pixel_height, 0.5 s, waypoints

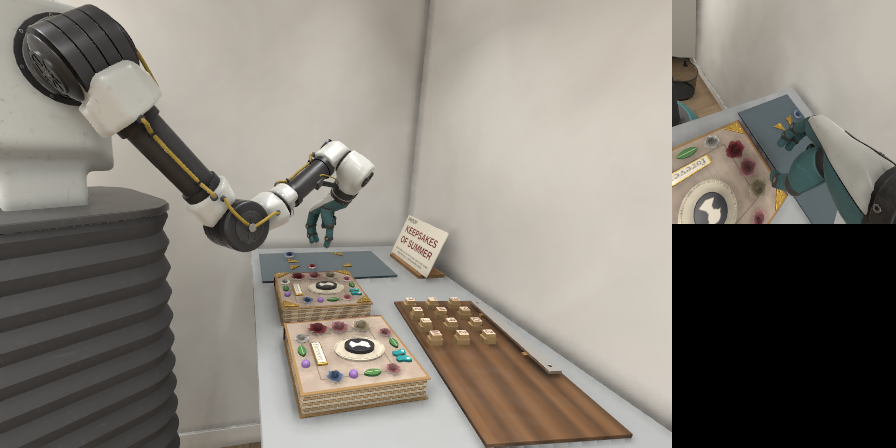R -27 260 911, -1 100 -1, -63 0 78, 38, tips 15 22 124, 24 73 125, 6 76 125, -10 40 66, -21 39 59. Base. Camera 398, 1 23 97, 100 -5 0

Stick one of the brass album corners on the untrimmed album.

R297244088501484499489t500503500i500494500m500491500l500500500 B501500500
